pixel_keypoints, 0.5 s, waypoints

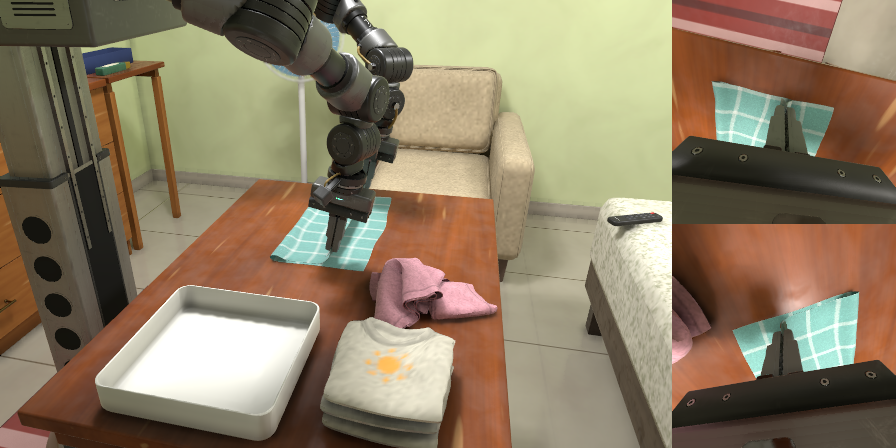R -5 38 995, -17 87 47, -95 -28 16, 2. L 73 -102 1283, -17 87 47, 95 27 -15, 2. Camera 510, 0 -90 -44

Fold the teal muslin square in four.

R510448501503533502494530501 L540371500533441501527438500
